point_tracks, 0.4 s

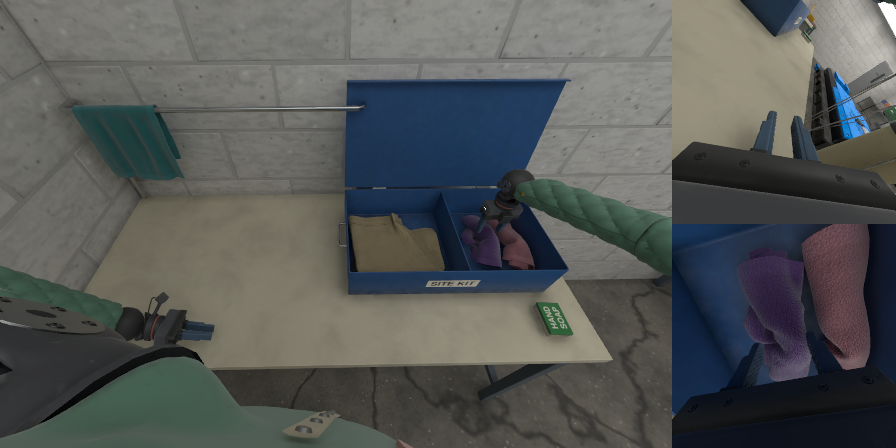R 542 16 1006, 0 65 76, 100 -2 1, 60. L -361 306 804, 94 20 26, 18 35 -92, 22. Base. Head 20 49. Camera 859, 0 -65 -76
0: (503.1, 203.6, 0.915)
1: (476.8, 227.7, 1.005)
2: (499.3, 227.3, 1.006)
10: (160.6, 326.9, 0.773)
11: (205.7, 336.5, 0.785)
12: (209.1, 326.2, 0.823)
base: (0.000, 0.000, 0.000)
head: (0.351, 0.851)

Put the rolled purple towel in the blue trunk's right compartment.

0: (507.7, 195.7, 0.889)
1: (480.0, 221.2, 0.979)
2: (503.0, 220.9, 0.981)
10: (160.7, 326.7, 0.773)
11: (205.8, 336.3, 0.785)
12: (209.2, 326.0, 0.824)
